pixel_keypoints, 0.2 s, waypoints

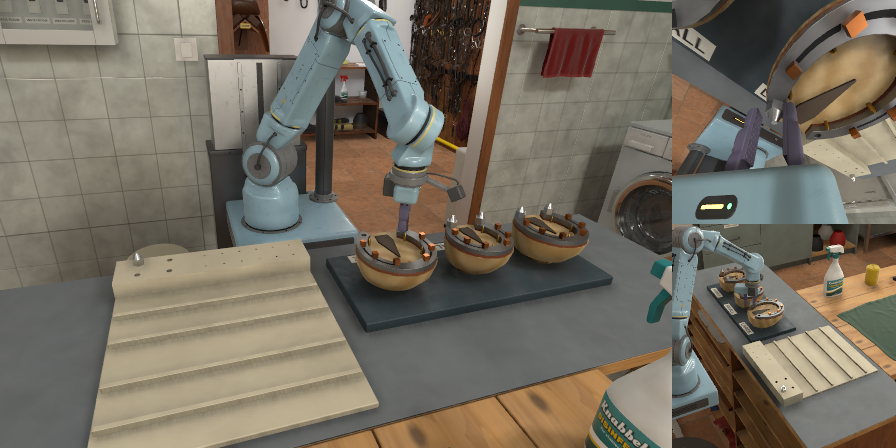R 129 0 855, -4 89 45, -26 43 -87, 26. Base. Camera 486, 3 -90 -44

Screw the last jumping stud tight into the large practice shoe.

R572407495568488499564505492 B500500500
